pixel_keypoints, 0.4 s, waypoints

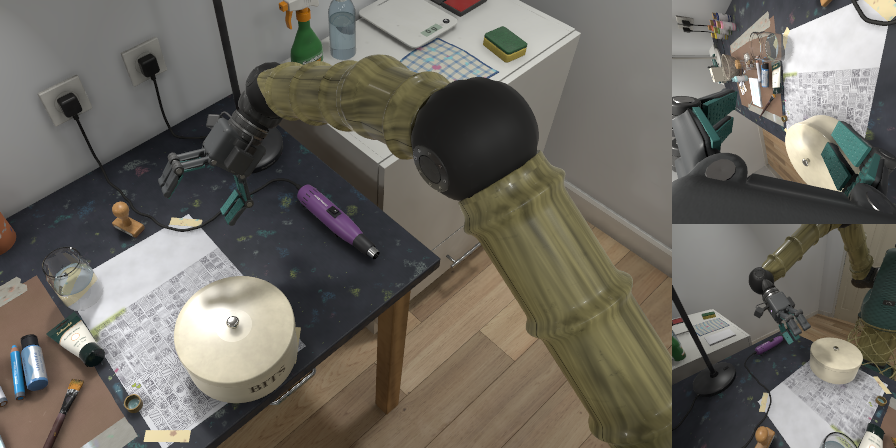R -234 -33 1034, -58 78 22, 71 35 61, 112. Camera 1750, -4 -61 -79

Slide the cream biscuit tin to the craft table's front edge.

done
